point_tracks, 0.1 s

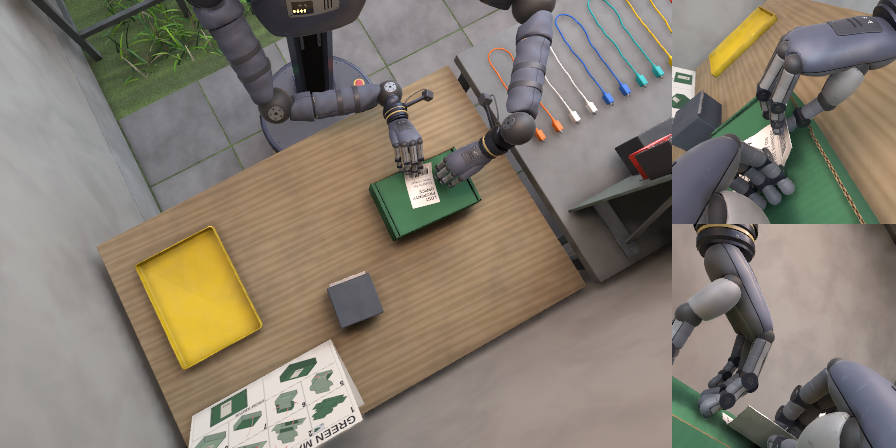R 216 -148 1108, 22 90 37, 12 35 -93, 0, tips 15 42 123, 20 52 124, 4 52 125, -12 50 121, -27 50 110. L 308 -151 1116, 0 17 99, 90 -42 7, 33, tips 15 -23 125, 21 -71 125, 4 -71 125, -12 -72 121, -27 -73 109. Base. Camera 1174, 0 -15 -99
0: (408.5, 123.5, 1.064)
1: (414.5, 167.1, 1.117)
2: (416.8, 168.7, 1.099)
3: (0.015, 0.042, 0.123)
4: (0.020, 0.052, 0.124)
5: (0.004, 0.052, 0.125)
6: (-0.012, 0.050, 0.121)
7: (-0.027, 0.050, 0.110)
10: (462.8, 152.2, 0.998)
11: (457.8, 163.2, 1.118)
12: (440.3, 171.3, 1.114)
13: (0.015, -0.023, 0.125)
14: (0.021, -0.071, 0.125)
15: (0.004, -0.071, 0.125)
16: (-0.012, -0.072, 0.121)
17: (-0.027, -0.073, 0.109)
base: (0.000, 0.000, 0.000)

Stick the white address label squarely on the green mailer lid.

0: (409.3, 123.7, 1.061)
1: (415.2, 167.4, 1.114)
2: (417.5, 169.0, 1.096)
3: (0.018, 0.061, 0.115)
4: (0.020, 0.042, 0.120)
5: (0.005, 0.046, 0.121)
6: (-0.012, 0.049, 0.121)
7: (-0.027, 0.051, 0.110)
10: (462.7, 152.8, 1.009)
11: (458.4, 162.7, 1.130)
12: (438.7, 171.9, 1.125)
13: (0.020, -0.016, 0.126)
14: (0.021, -0.072, 0.125)
